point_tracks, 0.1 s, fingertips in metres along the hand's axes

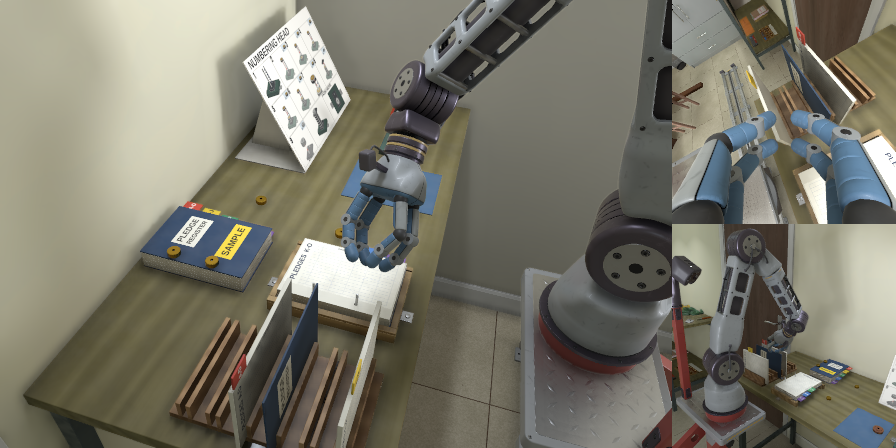R 50 48 750, -32 95 -4, -76 -23 61, 15, tips 18 -16 146, 18 16 147, -18 16 146, -18 -15 146. Base. Camera 747, 5 -76 -65
0: (395.2, 177.7, 0.754)
1: (379.2, 259.4, 0.739)
2: (359.6, 252.9, 0.761)
3 thumb: (0.018, -0.016, 0.146)
4 index: (0.018, 0.016, 0.147)
5 middle: (-0.018, 0.016, 0.146)
6 ring: (-0.018, -0.015, 0.146)
base: (0.000, 0.000, 0.000)

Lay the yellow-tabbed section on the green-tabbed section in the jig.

0: (391.6, 195.5, 0.718)
1: (381.1, 282.7, 0.714)
2: (358.3, 275.4, 0.730)
6 ring: (-0.018, -0.016, 0.146)
